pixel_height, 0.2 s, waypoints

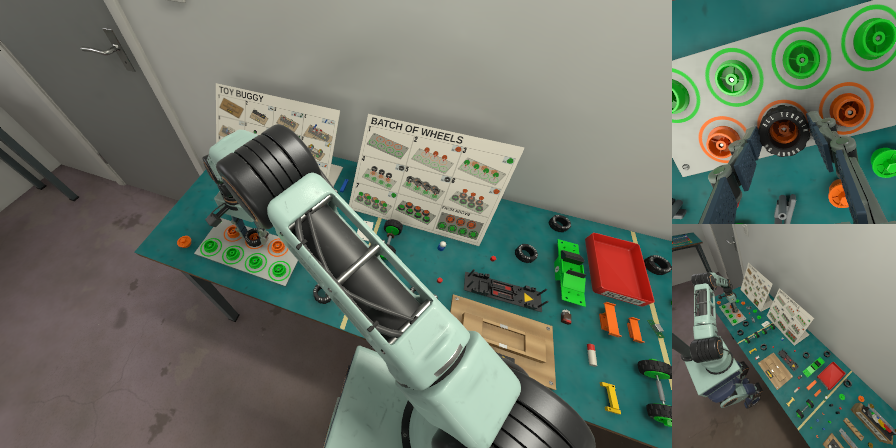R -246 726 465, 0 100 0, -94 -1 34, 56. Base. Camera 767, 0 82 57, 100 0 0

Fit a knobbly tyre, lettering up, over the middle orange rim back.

R253234041501502499505 B500500500
